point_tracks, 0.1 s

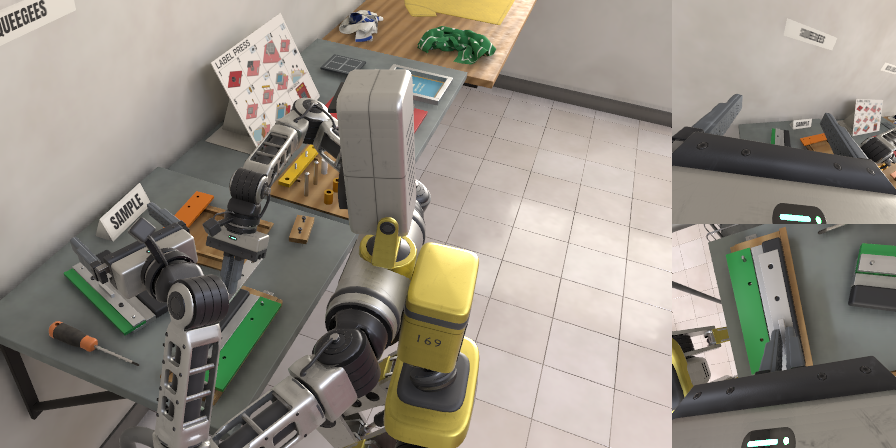R -215 124 1272, -23 95 23, -92 -29 27, 7. L -316 7 918, -69 -44 58, 73 -42 54, 110. Base. Camera 1861, 5 -77 -63
0: (239.0, 228.3, 1.244)
1: (233.5, 286.9, 1.268)
2: (221.7, 282.7, 1.275)
10: (160.4, 267.0, 0.849)
11: (156.2, 209.2, 0.954)
12: (74.1, 247.5, 0.883)
base: (0.000, 0.000, 0.000)

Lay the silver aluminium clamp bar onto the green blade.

0: (239.8, 230.2, 1.241)
1: (232.7, 288.4, 1.266)
2: (223.9, 285.3, 1.271)
10: (160.5, 267.0, 0.849)
11: (156.3, 209.2, 0.954)
12: (74.2, 247.4, 0.883)
